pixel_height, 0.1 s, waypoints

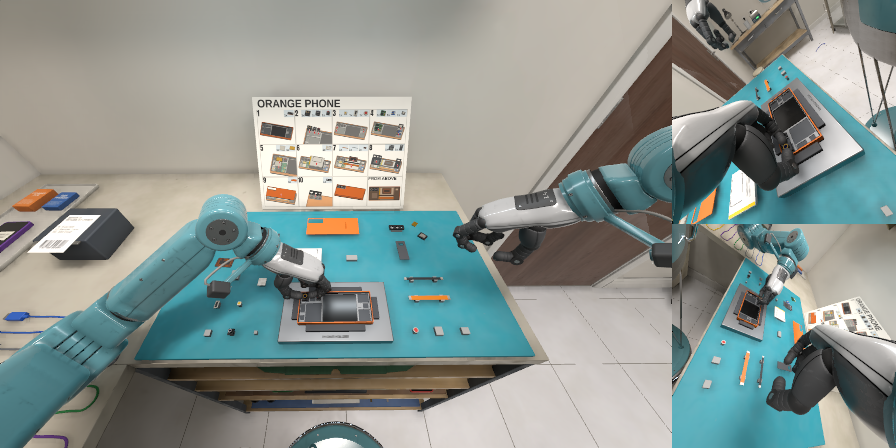R 246 316 233, 0 100 0, -91 0 42, 13, tips 17 27 106, 17 67 108, 6 43 74. L -59 436 218, 1 100 -9, -100 0 -9, 2, tips 18 -33 107, 18 -58 109, 7 -43 67. Base. Head 0 46. Camera 467, 0 72 70, 100 0 0

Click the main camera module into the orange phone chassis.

R481254151501499501501t500500500i499500500m500500500 L306296031500499500501t500501500i500499500m500500500 B500500500
